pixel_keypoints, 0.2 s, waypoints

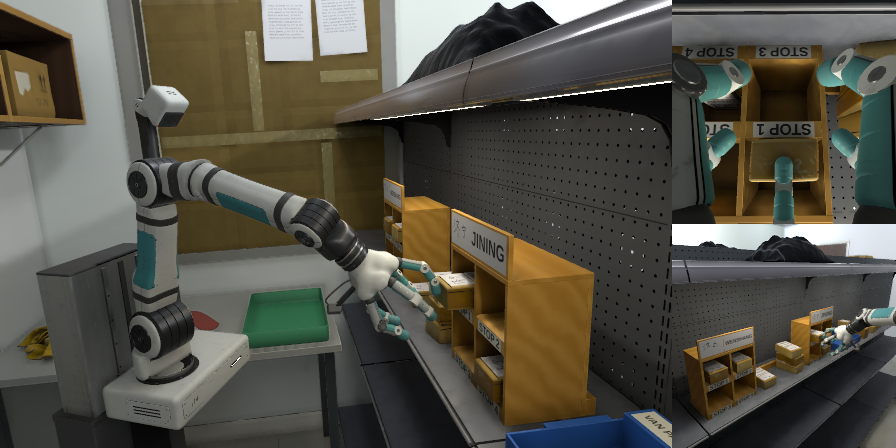R 147 161 851, 73 65 22, 48 -71 51, 90, tips 0 -53 147, 50 -16 146, 31 43 147, -31 42 147, -51 -17 147. Base. Camera 479, -6 -98 -21

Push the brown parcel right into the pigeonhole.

R544565503577662501600589505t500501500i500500500m500500500r500500500l500500500 B500500500
